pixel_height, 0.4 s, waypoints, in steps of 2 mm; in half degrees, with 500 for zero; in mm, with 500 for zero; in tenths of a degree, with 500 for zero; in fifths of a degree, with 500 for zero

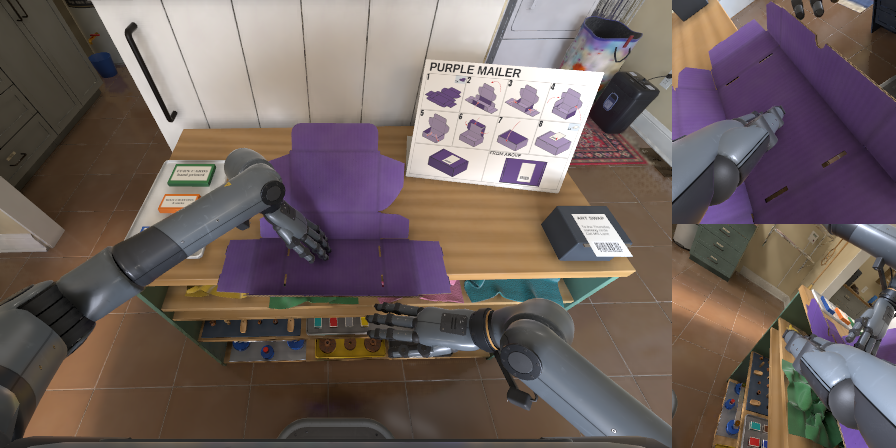R 160 608 169, -11 99 4, -94 -12 32, 28, tips 58 103 74, 33 143 96, 6 153 102, -22 143 99. L -124 596 378, -34 94 -9, -94 -34 -3, 29, tips 58 -103 74, 33 -143 96, 6 -153 101, -22 -144 97. Base. Head 0 53. Camera 1465, 0 79 61, 100 0 0

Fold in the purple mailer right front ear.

R460353426498503496500t500500500i500500500m500499501r500501499 L279253430497500508485i500500500m500514513r500500500 B500500500
